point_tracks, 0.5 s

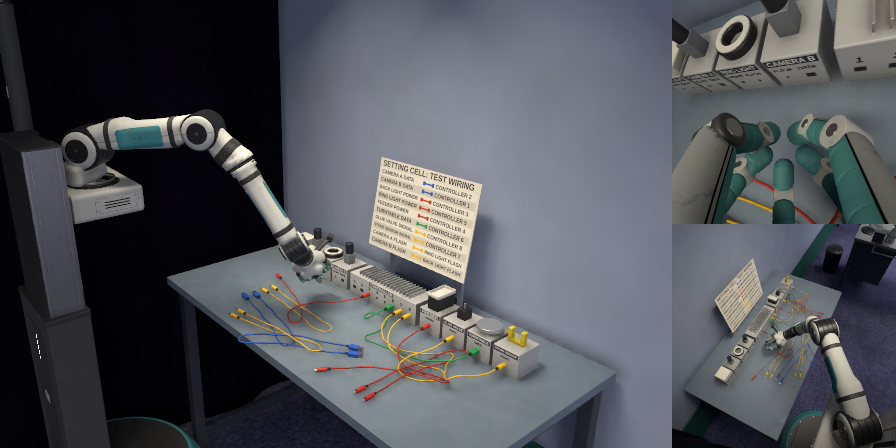R -59 150 2006, 23 34 91, -18 94 -30, 21, tips 0 -19 146, 17 -6 146, 11 15 147, -11 15 146, -17 -6 146. Base. Camera 1748, 0 -94 -34
0: (306.0, 259.2, 1.896)
1: (317.6, 263.8, 2.012)
2: (315.2, 276.2, 2.000)
3: (0.000, -0.019, 0.146)
4: (0.017, -0.006, 0.146)
5: (0.011, 0.015, 0.147)
6: (-0.011, 0.015, 0.146)
7: (-0.017, -0.006, 0.146)
base: (0.000, 0.000, 0.000)

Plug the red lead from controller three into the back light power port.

0: (290.3, 248.7, 1.969)
1: (287.3, 259.2, 2.083)
2: (288.7, 270.5, 2.064)
4: (0.018, -0.006, 0.146)
6: (-0.012, 0.015, 0.146)
7: (-0.017, -0.006, 0.147)
